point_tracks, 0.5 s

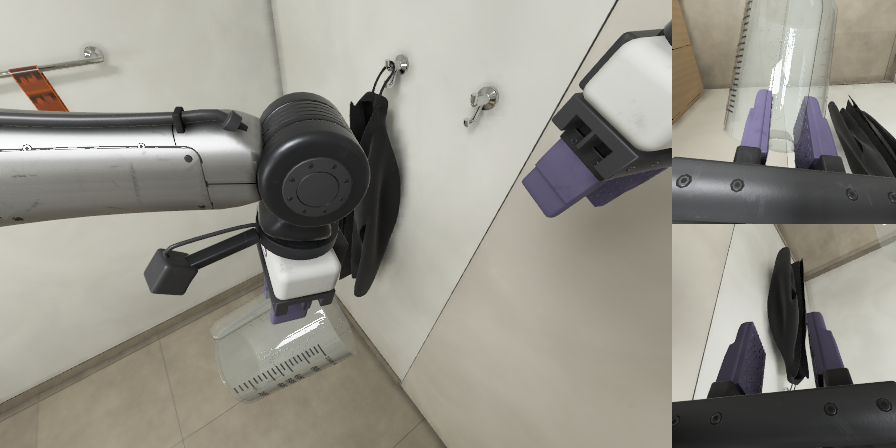R 192 -32 230, -7 49 87, -96 19 -19, 38. L -56 82 313, -21 74 64, -37 -66 65, 22. Base. Head -6 46. Camera 891, 0 -70 -72
0: (787.1, 18.0, 0.126)
1: (599.5, 178.0, 0.235)
2: (542.4, 189.9, 0.224)
10: (298.3, 214.7, 0.236)
11: (279.9, 282.3, 0.327)
12: (289.4, 314.1, 0.299)
base: (0.000, 0.000, 0.000)
head: (-0.101, 0.801)

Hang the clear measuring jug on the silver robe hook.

0: (641.1, 77.3, 0.141)
1: (525.1, 200.7, 0.252)
2: (478.8, 225.2, 0.234)
10: (235.6, 222.1, 0.253)
11: (264.4, 289.3, 0.342)
12: (266.1, 303.6, 0.328)
head: (-0.099, 0.801)
